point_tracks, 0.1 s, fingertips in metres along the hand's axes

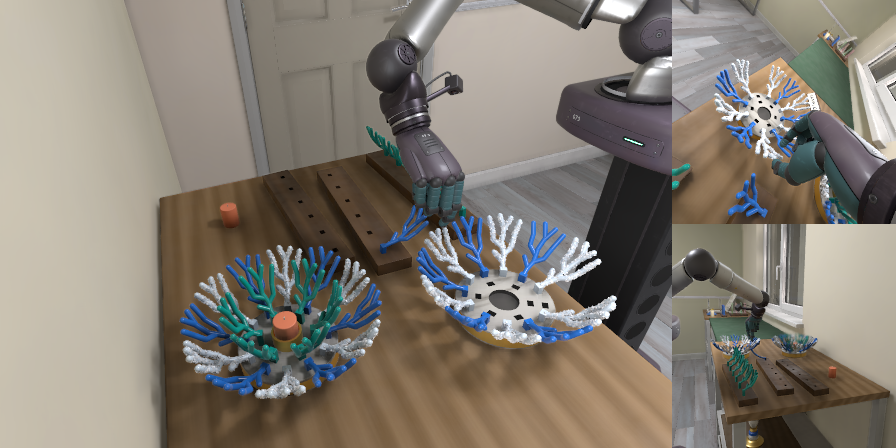R 158 -15 676, 5 83 55, 45 47 -76, 11, tips 15 28 124, 15 65 125, 7 44 75, -10 40 66, -22 39 59. Base. Camera 508, -6 -82 -57
0: (441.9, 142.3, 0.610)
1: (429.2, 209.0, 0.688)
2: (441.6, 218.0, 0.664)
3 thumb: (0.015, 0.028, 0.124)
4 index: (0.015, 0.065, 0.125)
5 middle: (0.007, 0.044, 0.075)
6 ring: (-0.010, 0.040, 0.066)
7 little: (-0.022, 0.039, 0.059)
base: (0.000, 0.000, 0.000)

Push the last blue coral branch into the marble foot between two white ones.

0: (399.5, 151.5, 0.643)
1: (390.3, 213.6, 0.722)
2: (398.8, 223.3, 0.697)
3 thumb: (0.016, 0.028, 0.124)
5 middle: (0.007, 0.044, 0.074)
6 ring: (-0.010, 0.040, 0.067)
7 little: (-0.021, 0.039, 0.059)
